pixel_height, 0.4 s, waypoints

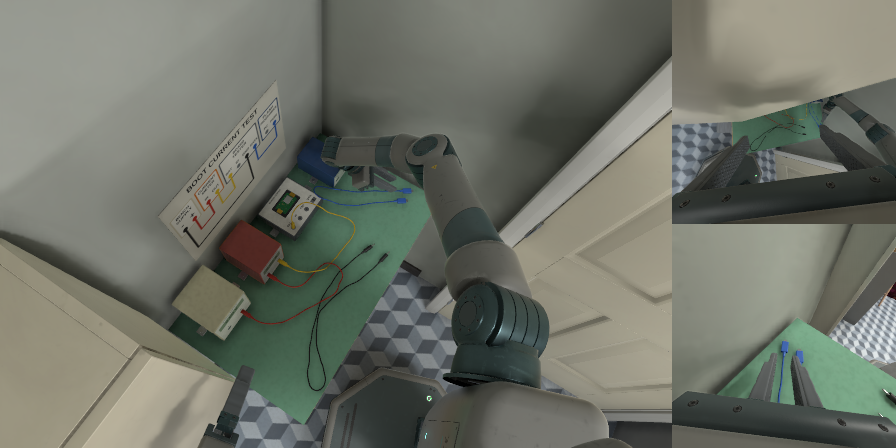R 207 1258 660, 69 72 0, 0 0 -100, 26. L -153 831 9, 8 76 64, 37 -62 69, 128. Base. Camera 1311, 2 92 38, 100 -3 0

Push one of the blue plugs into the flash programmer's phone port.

R403187023499499484500 L232404480
